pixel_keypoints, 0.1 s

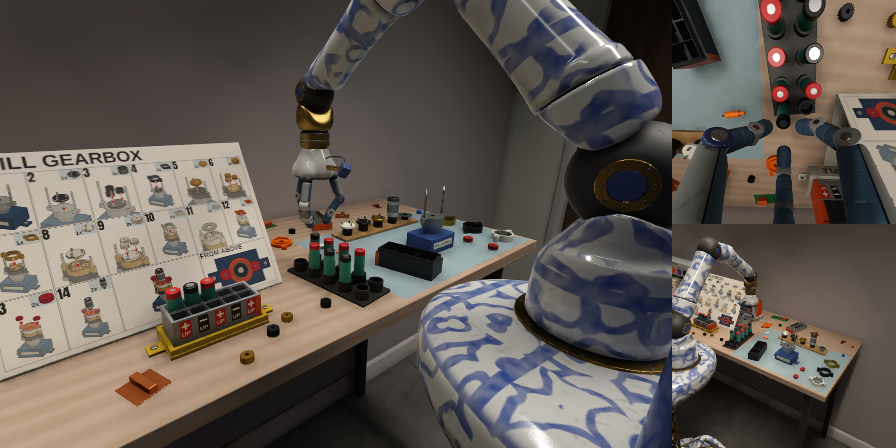R -46 -12 758, -2 95 31, -98 4 -20, 31, tips 0 -23 146, 21 12 146, -20 12 146. Base. Camera 332, 2 -95 -30

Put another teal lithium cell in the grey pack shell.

R478419507490500508465503506t500500500i499500500m500500500 B500500500
